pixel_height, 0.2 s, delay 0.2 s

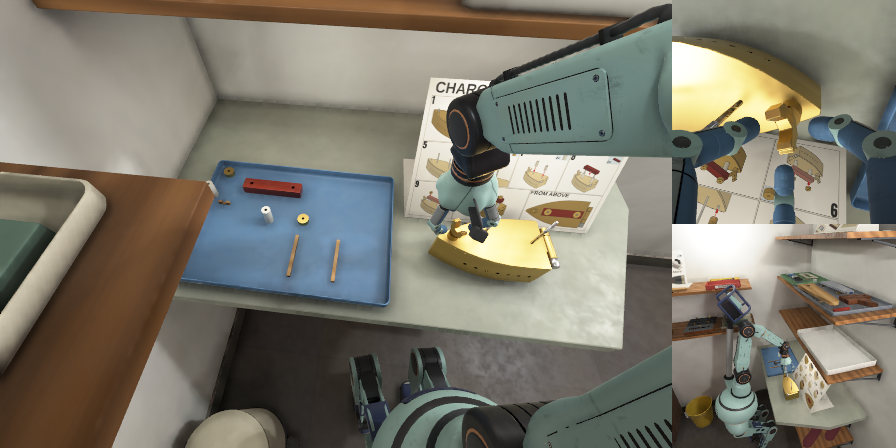R 235 483 300, 21 98 4, -83 16 53, 46, tips 0 -31 147, 27 16 146, -27 16 147. Base. Head -7 59. Camera 597, 0 86 52, 100 0 0

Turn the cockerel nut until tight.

R450226115498497496499t500500500i500500500m500500500
